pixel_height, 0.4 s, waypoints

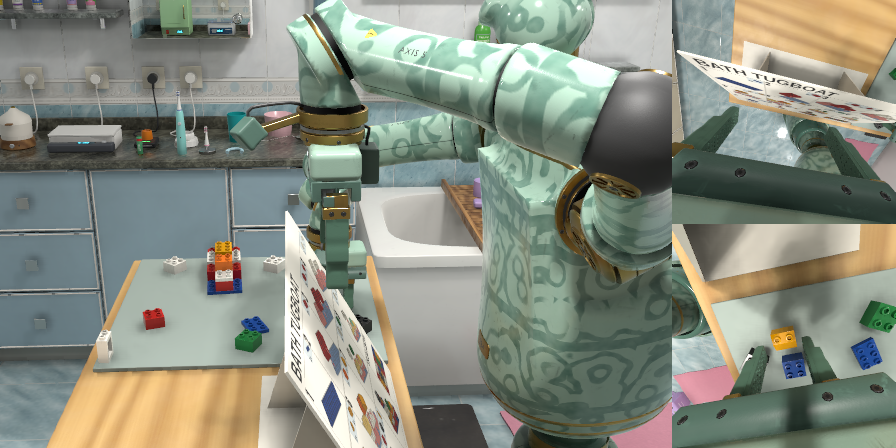R -9 566 1093, 0 100 0, -99 0 -11, 46. L -2 305 731, 1 100 0, -7 1 100, 110. Base. Camera 619, 0 35 94, 100 0 0

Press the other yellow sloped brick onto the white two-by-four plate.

R328320044500500500500 L332251314501500501500 B500500500
